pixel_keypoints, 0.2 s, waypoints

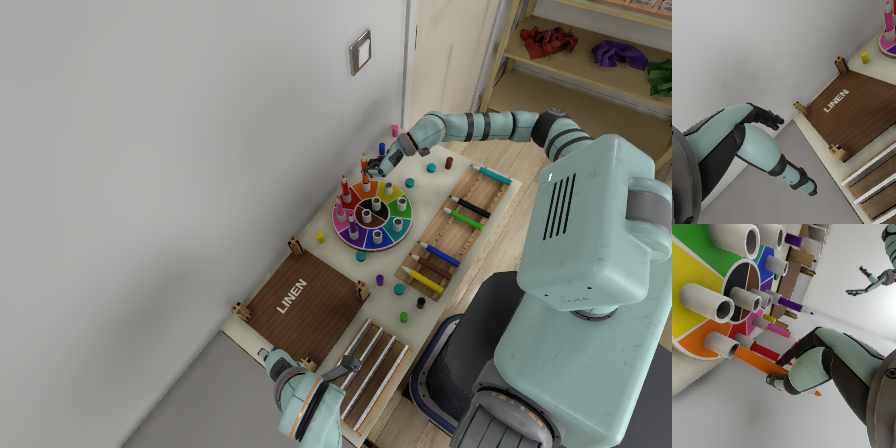R 83 -156 1009, -75 0 66, -37 83 -41, 6, tips 15 25 104, 14 49 106, 6 38 53. L -77 260 646, 12 47 87, 80 48 -37, 81, tips 13 10 103, 18 -89 104, 3 -90 105. Base. Camera 1684, -12 -47 -87

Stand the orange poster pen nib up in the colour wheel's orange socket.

R566409503530413501528421504t501513496i502487495m500500500 L438701500 B500500500
